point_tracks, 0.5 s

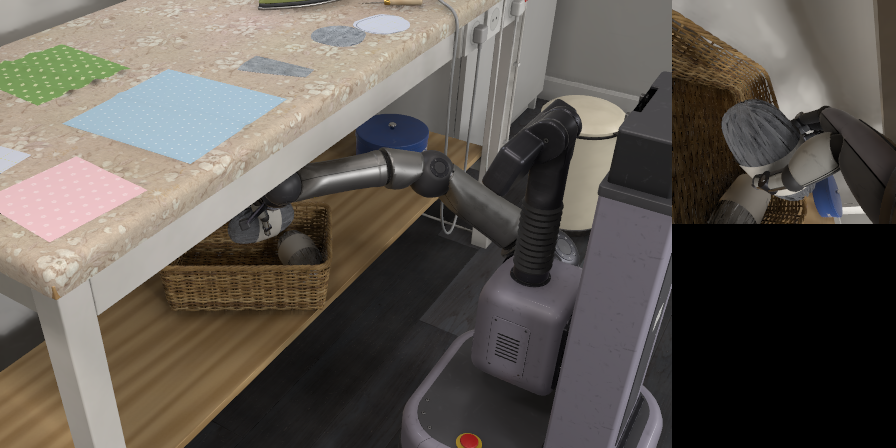R -158 -9 1584, 2 65 76, -56 -62 55, 54, tips 12 4 105, 17 70 105, 3 72 105, -11 73 103. Camera 1060, 0 -83 -56
0: (250.9, 177.6, 1.493)
1: (266.5, 230.1, 1.564)
2: (248.0, 207.6, 1.605)
3: (0.012, 0.004, 0.105)
4: (0.017, 0.070, 0.105)
5: (0.003, 0.072, 0.105)
6: (-0.011, 0.073, 0.103)

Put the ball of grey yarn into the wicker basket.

0: (244.5, 214.2, 1.555)
1: (260.5, 262.9, 1.622)
2: (246.6, 247.1, 1.657)
3: (0.012, 0.018, 0.104)
4: (0.017, 0.061, 0.104)
5: (0.003, 0.066, 0.105)
6: (-0.011, 0.070, 0.102)
